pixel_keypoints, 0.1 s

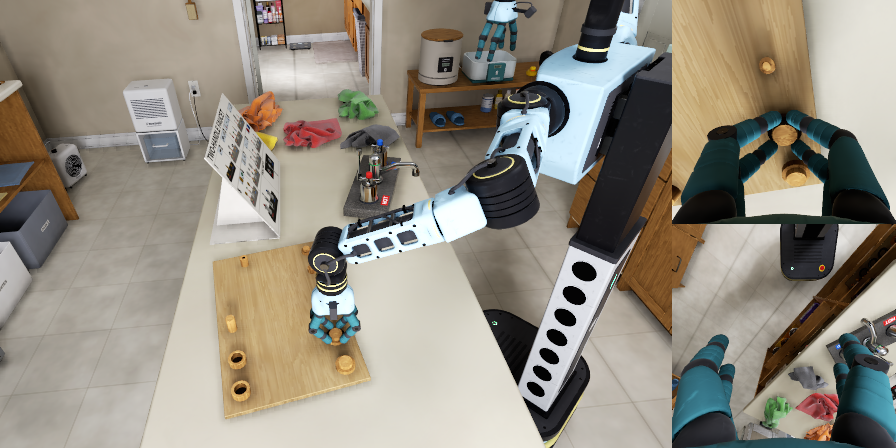R 466 -506 1294, 4 80 60, -70 45 -55, 112, tips 19 -66 131, 19 66 131, -19 66 131, -19 -66 131. L -2 224 926, 4 80 60, 100 -6 0, 4, tips 20 10 129, 19 -10 128, -19 -15 129, -19 16 130. Base. Camera 767, -4 -80 -61

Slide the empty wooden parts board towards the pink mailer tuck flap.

R666173500669232500646248500 L488603499496663500487663500t498491496i500515492m500517492r500478490 B500500500
